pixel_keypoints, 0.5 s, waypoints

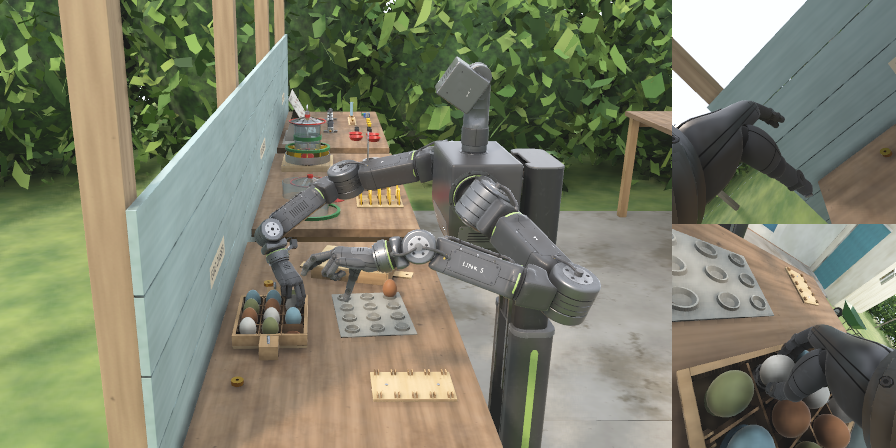R -117 214 1948, 0 95 31, 60 25 -76, 35, tips 13 15 105, 20 63 105, 5 63 105, -8 35 47, -18 35 42. L -19 119 1414, -58 76 30, 81 57 13, 81, tips 13 11 103, 20 -89 104, 5 -90 105, -8 -34 56, -18 -32 50. Base. Camera 882, 0 -95 -32

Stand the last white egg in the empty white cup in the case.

R456560502452617499460624505t501516497i499492498m500493498r500499501l501499501 L525520500t500500500i500500500m500500500r500500500l501500500
